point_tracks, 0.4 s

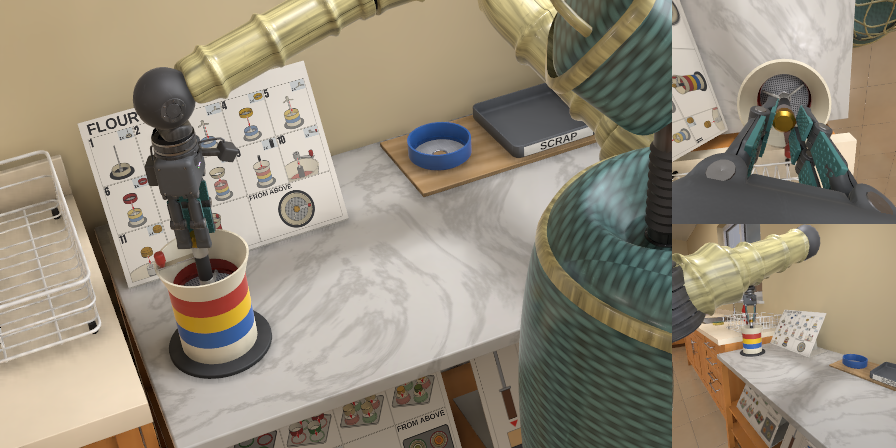R -214 9 1701, 11 80 59, -7 60 -80, 27. Camera 1208, -11 -81 -58
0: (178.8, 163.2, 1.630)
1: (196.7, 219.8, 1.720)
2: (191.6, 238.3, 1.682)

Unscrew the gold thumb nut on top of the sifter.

0: (178.3, 164.3, 1.629)
1: (195.9, 218.5, 1.723)
2: (191.2, 242.1, 1.675)
